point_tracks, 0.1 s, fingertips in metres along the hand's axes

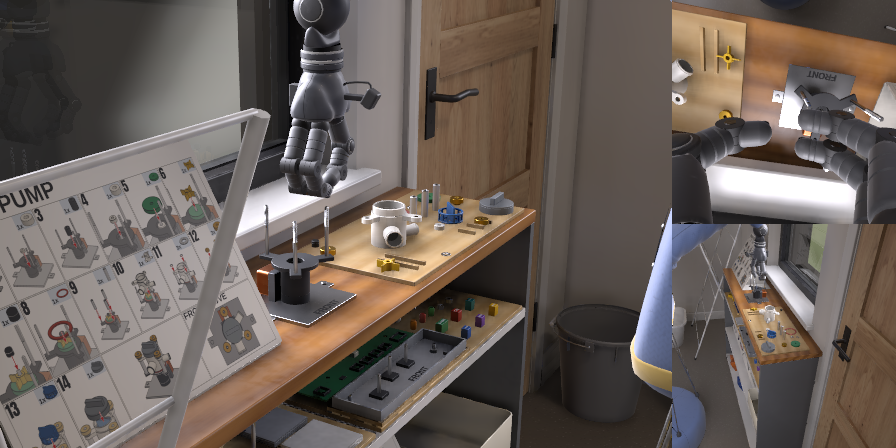R -19 -49 1451, 0 95 32, -44 29 -85, 22, tips 0 -23 158, 15 22 160, -15 22 160. Camera 1427, 0 -95 -32
0: (321.3, 108.1, 1.412)
1: (328.2, 185.6, 1.469)
2: (315.1, 193.2, 1.433)
3 thumb: (0.000, -0.023, 0.158)
4 index: (0.015, 0.022, 0.160)
5 middle: (-0.015, 0.022, 0.160)

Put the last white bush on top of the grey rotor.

0: (341.5, 110.3, 1.451)
1: (343.0, 185.4, 1.510)
2: (340.0, 193.5, 1.470)
